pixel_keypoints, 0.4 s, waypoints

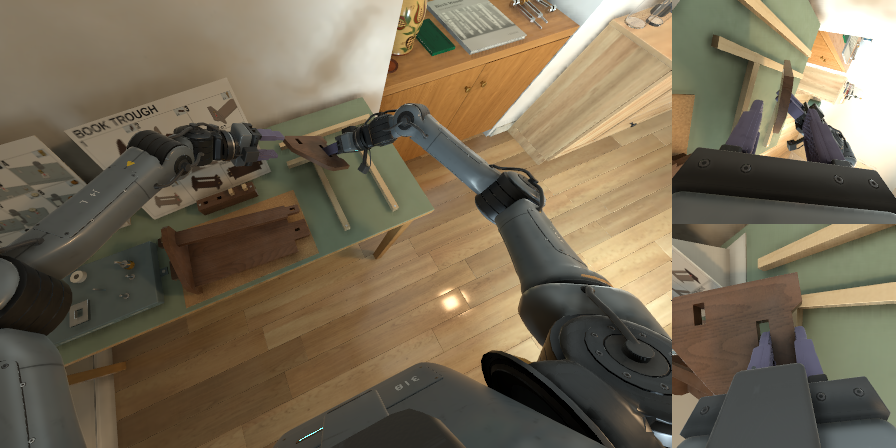R -22 -243 752, -73 5 68, 65 -27 71, 28. L -173 -223 634, 65 -26 72, 45 -62 -64, 50. Base. Camera 704, 0 -36 -93

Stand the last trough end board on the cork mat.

R521375501491391513494390487 L426382598463367591456392578 B500500500
